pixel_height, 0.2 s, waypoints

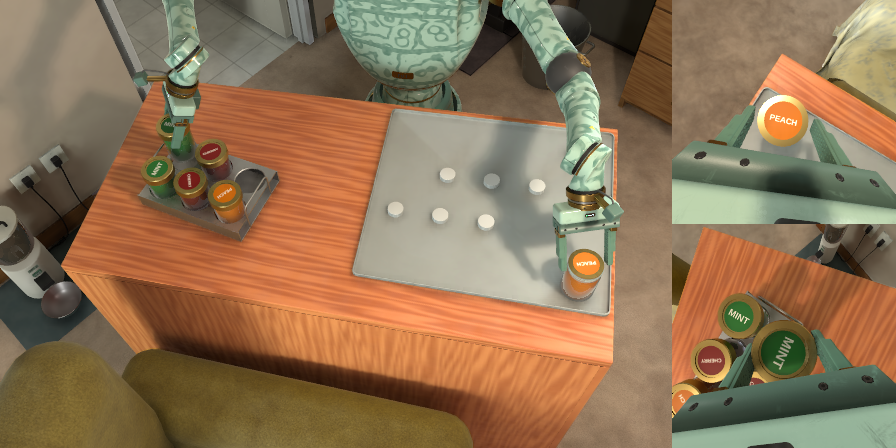R -479 1160 1035, -40 91 -15, -34 0 94, 74. L 382 1189 664, 7 83 -55, -100 2 -10, 78. Base. Camera 1297, -7 84 55, 100 9 0

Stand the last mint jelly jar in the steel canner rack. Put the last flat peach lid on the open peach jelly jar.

R171131135500501500489 L585259108500500500500 B500500500
